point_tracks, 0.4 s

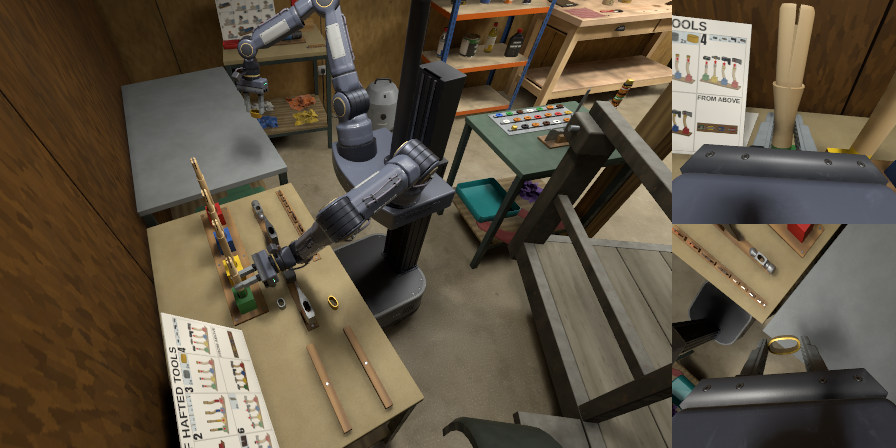R -324 -457 1303, -5 78 63, -95 -23 22, 46. L -310 183 1021, -88 43 -19, -45 -67 59, 26. Base. Camera 1746, -1 -67 -74
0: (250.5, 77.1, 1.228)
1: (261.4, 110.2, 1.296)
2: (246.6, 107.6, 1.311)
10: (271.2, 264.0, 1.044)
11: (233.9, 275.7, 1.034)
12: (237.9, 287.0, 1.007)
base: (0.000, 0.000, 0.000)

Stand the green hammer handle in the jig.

0: (250.6, 77.1, 1.228)
1: (260.4, 110.0, 1.297)
2: (247.8, 107.8, 1.310)
10: (271.2, 264.4, 1.045)
11: (235.1, 279.2, 1.028)
12: (236.9, 284.2, 1.016)
